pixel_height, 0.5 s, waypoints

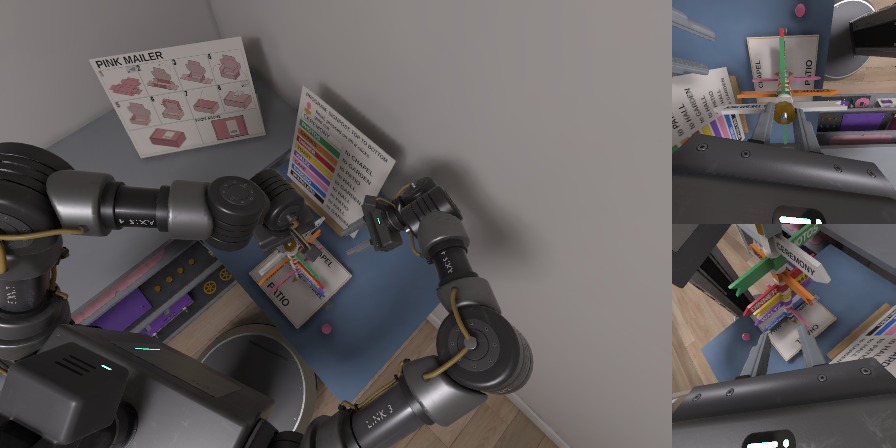R 46 714 251, -69 71 -17, -24 0 97, 39. L -89 658 226, 0 100 0, -87 0 -48, 27. Base. Camera 961, 2 92 38, 100 -2 0

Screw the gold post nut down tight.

R349241247 L289242303500519500474 B500500500
